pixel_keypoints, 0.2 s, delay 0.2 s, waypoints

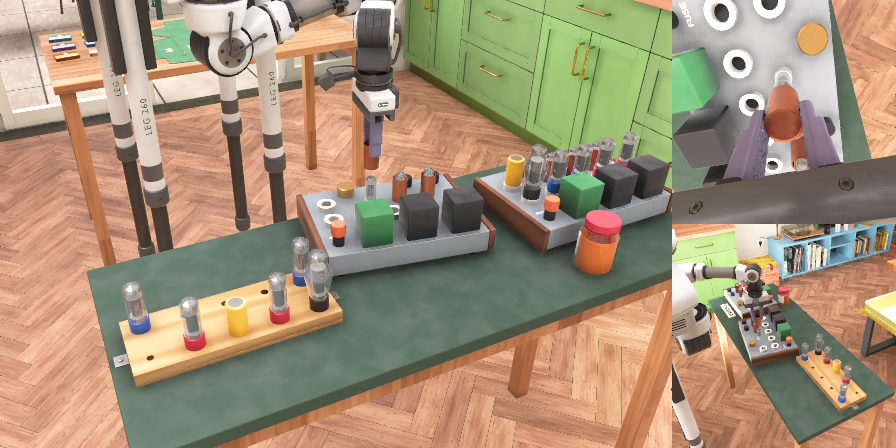R 68 -147 1238, 1 84 54, -26 -52 81, 27. Base. Camera 729, -1 -84 -54

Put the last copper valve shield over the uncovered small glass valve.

R536317513537408522533401504 B499500500
